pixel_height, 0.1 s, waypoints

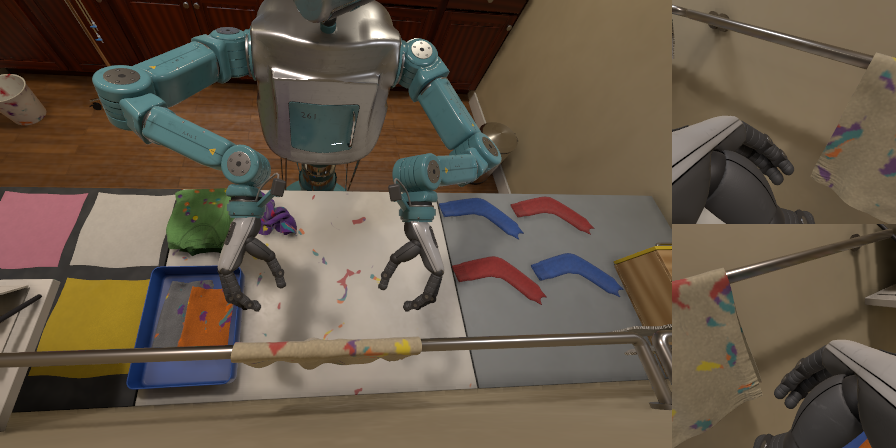R -76 534 129, 57 57 -59, -72 0 -69, 40, tips 15 19 124, 21 75 126, 4 75 125. L 159 533 131, -53 57 -63, -77 0 64, 40, tips 15 -19 125, 21 -74 125, 4 -74 125. Base. Camera 905, 8 89 45, 100 -9 0

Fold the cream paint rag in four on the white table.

R255309371500500501499t500500500i500500500m500500500 L400307372500501500499t500500500i500500500m500500500 B500499500
